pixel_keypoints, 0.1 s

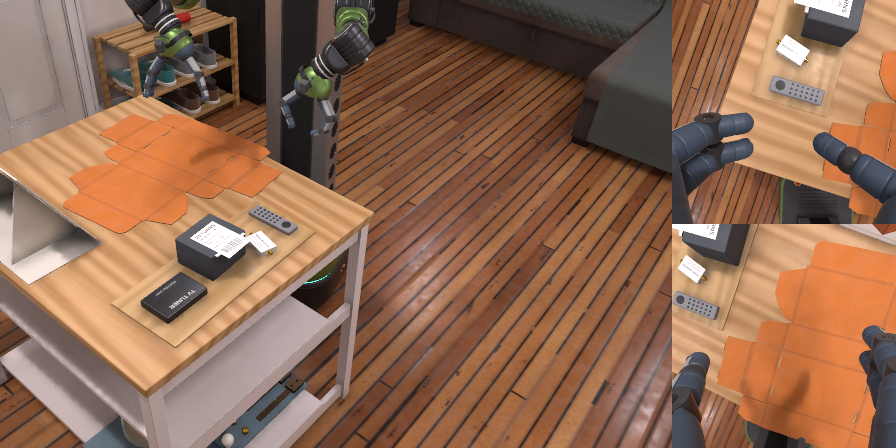R -392 -323 1595, -4 95 32, -99 -9 14, 126, tips 0 -75 146, 12 74 147, -12 74 147. L -79 -220 1542, -24 92 31, -91 -32 26, 46, tips 0 31 131, 12 -31 133, -12 -31 133. Base. Camera 1051, 6 -78 -63

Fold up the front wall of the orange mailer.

R339227500369305499314300501i500500500 L483275506457340505480353513t500498499i500504498m500504498
